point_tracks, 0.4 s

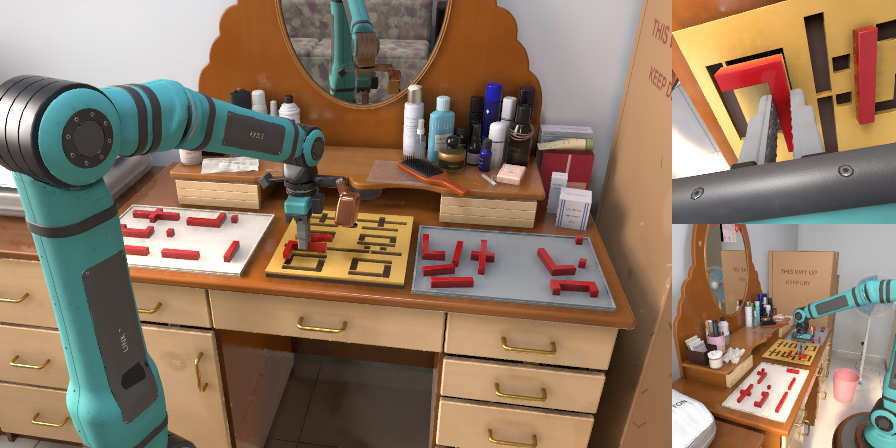R -69 38 1281, 2 88 48, 19 -48 86, 13. Camera 696, -2 -88 -48
0: (300.7, 190.6, 1.223)
1: (301.4, 244.1, 1.267)
2: (305.0, 236.5, 1.295)

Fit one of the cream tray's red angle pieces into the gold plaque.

0: (300.9, 199.5, 1.233)
1: (302.4, 250.7, 1.282)
2: (304.5, 246.1, 1.300)
